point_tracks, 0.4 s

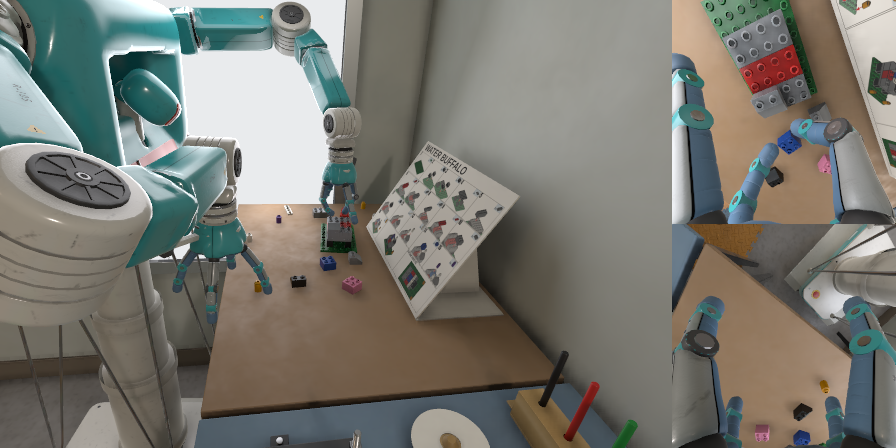R -186 104 617, -6 90 43, -5 -43 90, 126, tips 0 -73 123, 72 0 123, 0 72 123, -72 0 123. L 5 -33 935, -4 92 39, 91 -12 39, 20, tips 0 18 123, 91 0 113, 0 -16 122, -93 0 111. Base. Camera 478, 6 -90 -42
0: (216.5, 220.4, 0.566)
1: (210.9, 315.2, 0.551)
2: (230.8, 262.7, 0.683)
3: (0.000, -0.073, 0.123)
4: (0.072, 0.000, 0.123)
5: (0.000, 0.072, 0.123)
6: (-0.072, 0.000, 0.123)
10: (339.2, 162.5, 0.888)
11: (344.4, 209.0, 0.942)
12: (329.6, 210.7, 0.927)
13: (0.000, 0.018, 0.123)
14: (0.091, 0.000, 0.113)
15: (0.000, -0.016, 0.122)
16: (-0.093, 0.000, 0.111)
base: (0.000, 0.000, 0.000)

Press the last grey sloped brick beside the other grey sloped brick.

0: (216.4, 220.5, 0.566)
1: (210.8, 315.3, 0.552)
2: (230.7, 262.8, 0.683)
10: (341.8, 169.5, 0.876)
11: (347.4, 215.2, 0.935)
12: (336.0, 219.9, 0.905)
13: (0.000, 0.019, 0.123)
14: (0.097, 0.000, 0.108)
15: (0.000, -0.018, 0.123)
16: (-0.096, 0.000, 0.109)
